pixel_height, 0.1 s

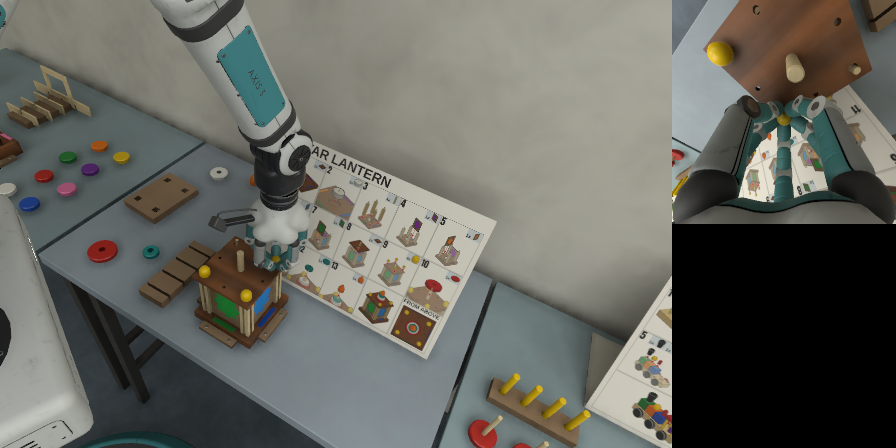R -31 612 510, 0 100 0, 52 0 85, 13, tips 0 -15 146, 14 -5 145, 9 12 146, -8 11 146, -13 -4 146. Base. Camera 755, 9 70 71, 99 -13 0

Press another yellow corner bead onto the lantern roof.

R275260136500500500487t500519488i476507484m485480483r516481483l523506484
